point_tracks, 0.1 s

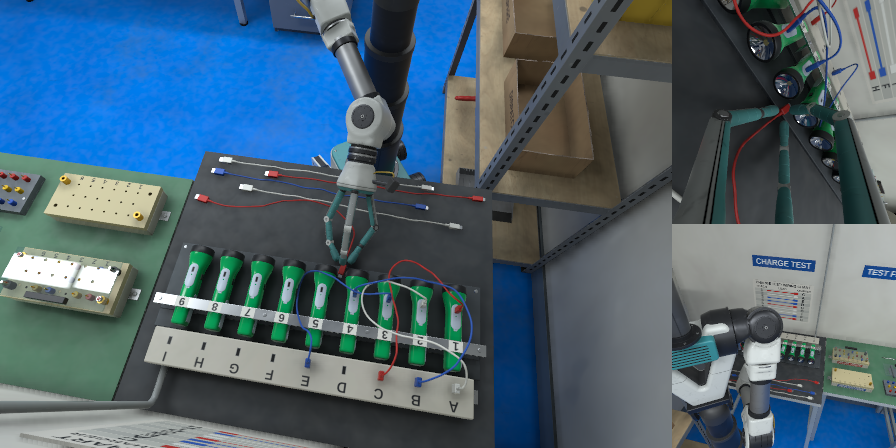R 17 73 817, -17 98 14, -90 -10 -42, 19, tips 0 -16 199, 14 8 199, -14 8 199. Base. Camera 1594, 0 -42 -91
0: (352.8, 201.7, 0.801)
1: (351.2, 257.8, 0.825)
2: (334.6, 256.7, 0.809)
3: (0.000, -0.016, 0.199)
4: (0.014, 0.008, 0.199)
5: (-0.014, 0.008, 0.199)
base: (0.000, 0.000, 0.000)

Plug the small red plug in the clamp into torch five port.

0: (356.8, 205.6, 0.808)
1: (351.3, 260.8, 0.831)
2: (337.0, 259.1, 0.818)
3: (0.000, -0.013, 0.198)
4: (0.010, 0.006, 0.198)
5: (-0.010, 0.006, 0.198)
